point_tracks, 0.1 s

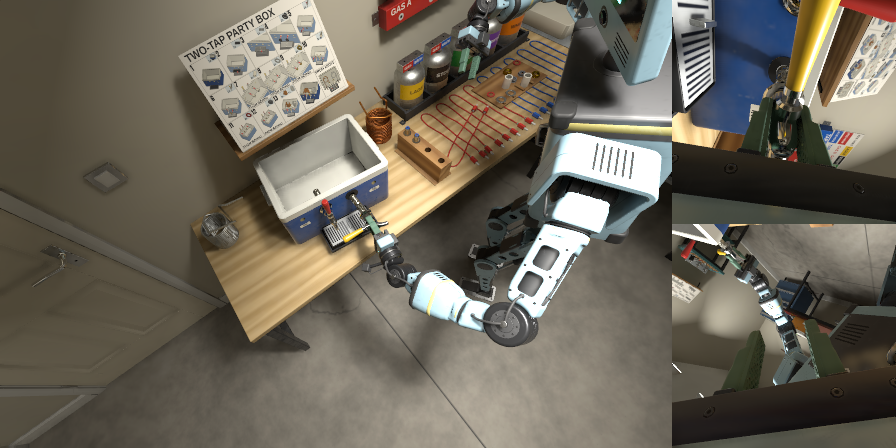R 435 -502 1028, -22 98 3, 84 17 51, 42. L 112 -7 1033, -41 -77 48, -15 -46 -87, 23. Base. Camera 1079, -16 -46 -87
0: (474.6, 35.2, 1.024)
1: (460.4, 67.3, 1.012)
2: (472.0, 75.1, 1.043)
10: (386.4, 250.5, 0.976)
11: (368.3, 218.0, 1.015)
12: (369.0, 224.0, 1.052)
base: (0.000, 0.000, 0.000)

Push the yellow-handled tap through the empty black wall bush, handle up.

0: (474.6, 35.2, 1.024)
1: (460.3, 67.3, 1.012)
2: (472.0, 75.1, 1.043)
10: (384.9, 251.1, 0.975)
11: (368.1, 219.6, 1.023)
12: (368.4, 222.5, 1.041)
